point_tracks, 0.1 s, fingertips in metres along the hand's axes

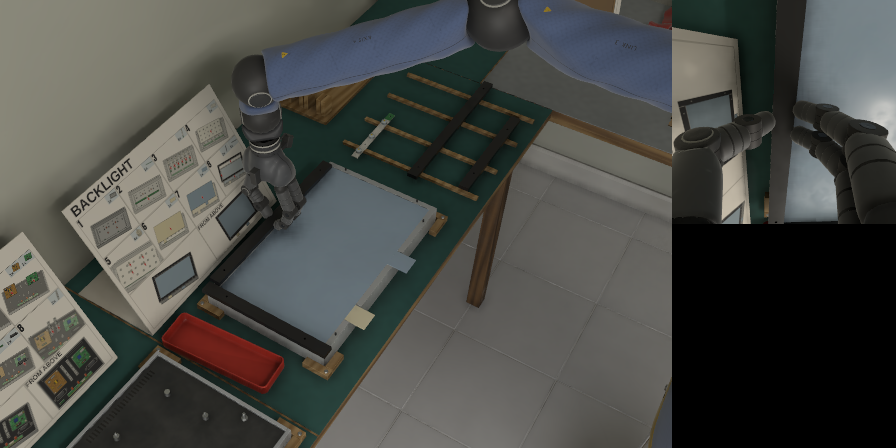R -126 -21 1698, 5 70 71, 84 35 -41, 17, tips 0 -21 175, 15 19 178, -15 19 177. Base. Camera 1304, 0 -68 -74
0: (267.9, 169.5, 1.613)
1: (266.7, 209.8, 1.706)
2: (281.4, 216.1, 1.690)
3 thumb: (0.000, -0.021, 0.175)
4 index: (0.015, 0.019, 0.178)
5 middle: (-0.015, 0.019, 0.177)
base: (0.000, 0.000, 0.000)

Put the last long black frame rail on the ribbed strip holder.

0: (267.9, 168.4, 1.609)
1: (269.7, 210.1, 1.699)
2: (278.5, 213.8, 1.690)
3 thumb: (0.000, 0.008, 0.161)
4 index: (0.015, -0.005, 0.168)
5 middle: (-0.015, -0.005, 0.168)
